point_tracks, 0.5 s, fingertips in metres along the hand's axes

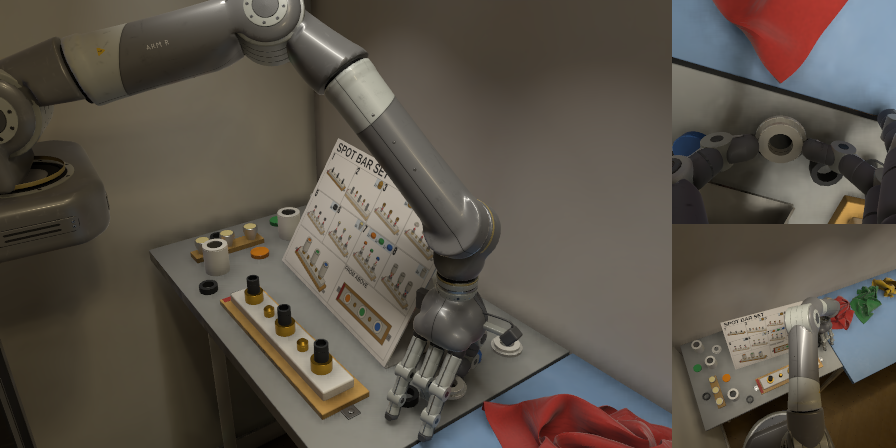R 177 254 928, 2 90 44, -68 33 -65, 41, tips 0 -36 159, 30 103 173, 0 28 160, -30 103 172. Camera 664, -2 -90 -45
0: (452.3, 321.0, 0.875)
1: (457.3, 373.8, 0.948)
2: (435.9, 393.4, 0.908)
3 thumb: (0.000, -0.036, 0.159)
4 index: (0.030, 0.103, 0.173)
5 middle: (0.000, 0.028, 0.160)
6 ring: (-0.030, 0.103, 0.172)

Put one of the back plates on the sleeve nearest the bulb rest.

0: (452.9, 262.4, 0.830)
1: (455.5, 324.4, 0.899)
2: (438.4, 338.4, 0.868)
3 thumb: (0.000, -0.031, 0.156)
4 index: (0.030, 0.097, 0.176)
5 middle: (0.000, 0.019, 0.157)
6 ring: (-0.030, 0.095, 0.177)
